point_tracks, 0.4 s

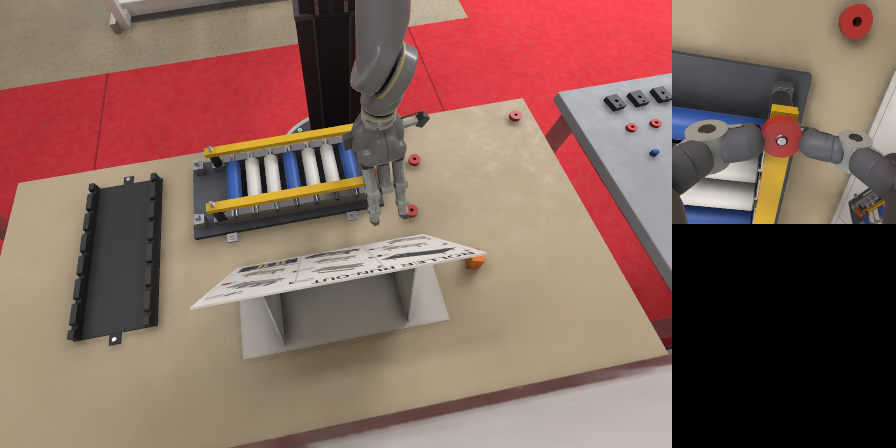R 80 -102 774, 4 47 88, 30 84 -45, 23, tips 0 -26 158, 30 102 174, 0 21 159, -30 96 176. Base. Camera 1594, -3 -44 -90
0: (375.3, 138.5, 0.668)
1: (368.6, 168.3, 0.783)
2: (375.4, 183.7, 0.764)
3: (0.000, -0.026, 0.158)
4: (0.030, 0.102, 0.174)
5: (0.000, 0.021, 0.159)
6: (-0.030, 0.096, 0.176)
base: (0.000, 0.000, 0.000)

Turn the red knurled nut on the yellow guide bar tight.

0: (376.6, 137.8, 0.668)
1: (374.9, 170.6, 0.780)
2: (369.1, 179.9, 0.769)
3: (0.000, -0.021, 0.156)
4: (0.030, 0.108, 0.170)
5: (0.000, 0.015, 0.157)
6: (-0.030, 0.095, 0.176)
